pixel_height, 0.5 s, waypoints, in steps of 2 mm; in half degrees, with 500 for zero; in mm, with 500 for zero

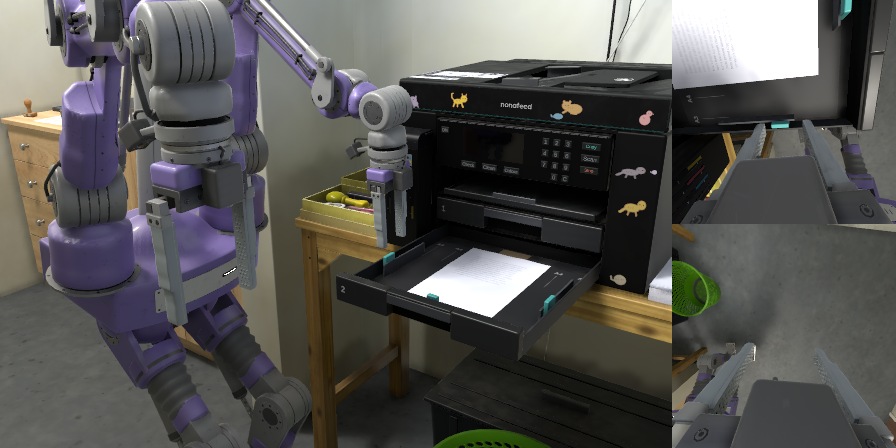R -130 272 558, 0 100 0, -62 0 -78, 80. L 88 422 1084, 4 100 5, -64 7 -77, 50. Camera 1251, -1 34 94, 100 4 0

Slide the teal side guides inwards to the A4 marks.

R213292490 L390235411495500505504
